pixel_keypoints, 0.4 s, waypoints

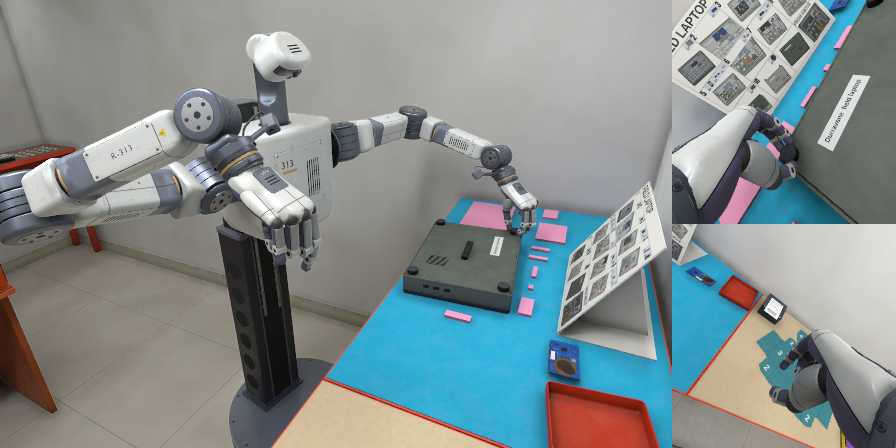R -61 50 605, 5 91 41, 86 17 -49, 15, tips 15 25 125, 15 68 125, 6 43 74, -10 41 66, -22 39 60. L 530 16 1256, 6 91 41, -54 -32 78, 20, tips 15 -27 124, 24 -63 125, 6 -62 125, -10 -42 57, -22 -41 51. Base. Camera 628, -5 -91 -41

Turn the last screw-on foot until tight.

R447431500448547498465553502t500501500i500500500m500500500r500500500l500500500 L682450500676504497678509504t502487496i499509497m500508496r500500500l500499499 B500500500
